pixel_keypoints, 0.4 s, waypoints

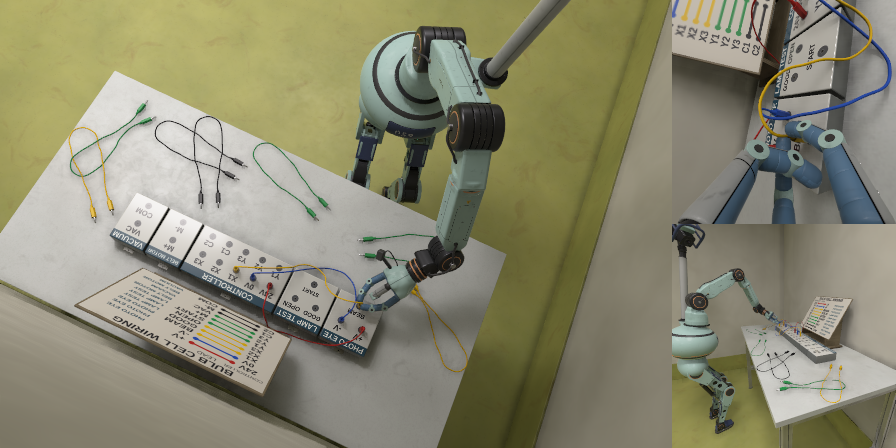R 71 205 1452, -81 53 24, 31 4 95, 17, tips 0 28 103, 9 5 147, -9 4 147. Base. Camera 1531, 11 -30 -95

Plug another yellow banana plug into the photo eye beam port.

R564581500525617505527615494t500499497i490496495m510496495 B500500500
